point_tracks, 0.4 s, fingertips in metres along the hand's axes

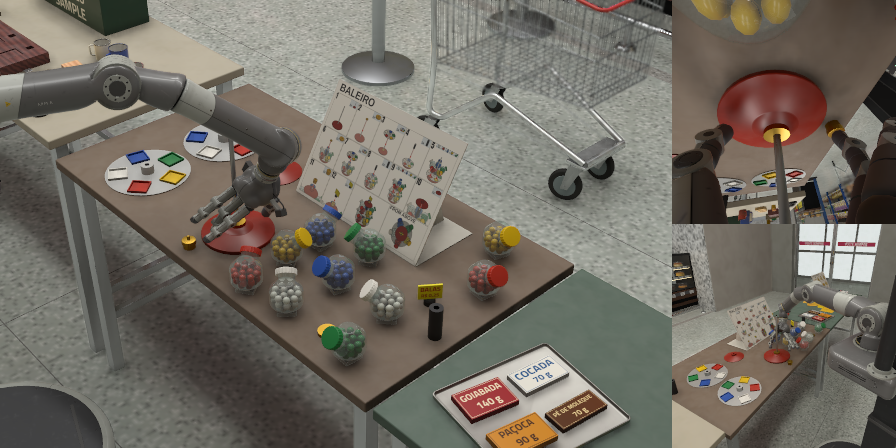R -235 -14 2494, -39 59 71, -75 26 -62, 135, tips 0 -81 176, 30 124 157, 0 77 178, -30 124 157. Base. Camera 1493, -1 -82 -58
0: (256.6, 187.9, 2.408)
1: (265.3, 209.6, 2.541)
2: (215.3, 225.4, 2.446)
3 thumb: (0.000, -0.081, 0.176)
4 index: (0.030, 0.124, 0.157)
5 middle: (0.000, 0.077, 0.178)
6 ring: (-0.030, 0.124, 0.157)
base: (0.000, 0.000, 0.000)

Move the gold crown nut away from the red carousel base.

0: (244.9, 192.5, 2.337)
1: (249.5, 219.8, 2.456)
2: (214.6, 239.2, 2.366)
3 thumb: (0.000, -0.070, 0.176)
4 index: (0.030, 0.124, 0.156)
5 middle: (0.000, 0.058, 0.178)
